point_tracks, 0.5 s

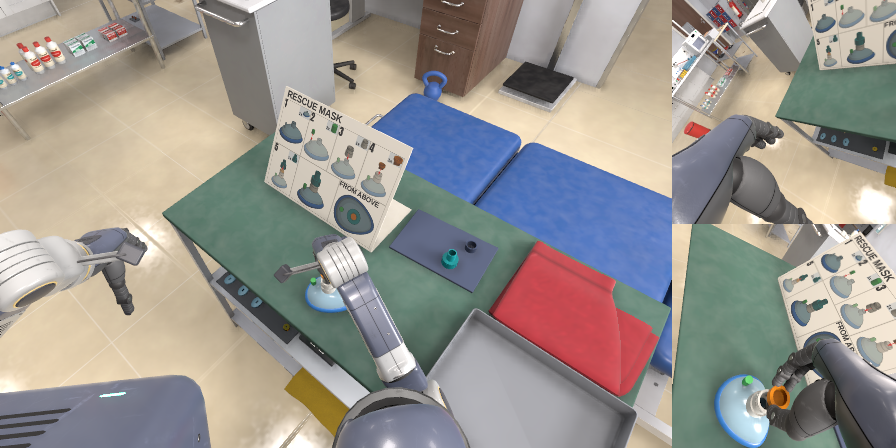R -22 107 884, 4 61 79, -23 -76 60, 21, tips 16 27 124, 24 62 125, 6 64 125, -10 43 56, -22 42 51. L -339 87 659, 5 61 79, 16 77 -61, 96, tips 15 12 123, 21 -106 124, 4 -106 125, -13 -107 122, -28 -104 102. Base. Camera 888, -5 -61 -79
0: (321.6, 239.7, 0.790)
1: (327.3, 278.3, 0.872)
2: (323.3, 263.1, 0.897)
3: (0.016, 0.027, 0.124)
4: (0.024, 0.062, 0.125)
5: (0.006, 0.064, 0.125)
6: (-0.010, 0.043, 0.056)
7: (-0.022, 0.042, 0.051)
10: (94.6, 232.0, 0.565)
11: (126.8, 306.1, 0.624)
12: (137.6, 246.7, 0.695)
13: (0.015, 0.012, 0.123)
14: (0.021, -0.106, 0.124)
15: (0.004, -0.106, 0.125)
16: (-0.013, -0.107, 0.122)
17: (-0.028, -0.104, 0.102)
base: (0.000, 0.000, 0.000)

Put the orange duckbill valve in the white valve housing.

0: (321.5, 240.3, 0.793)
1: (326.5, 275.9, 0.880)
2: (324.0, 266.2, 0.896)
3: (0.017, 0.040, 0.121)
4: (0.023, 0.055, 0.123)
5: (0.006, 0.059, 0.123)
6: (-0.010, 0.042, 0.056)
7: (-0.022, 0.041, 0.051)
10: (94.6, 232.1, 0.565)
11: (126.8, 306.1, 0.624)
12: (137.6, 246.6, 0.695)
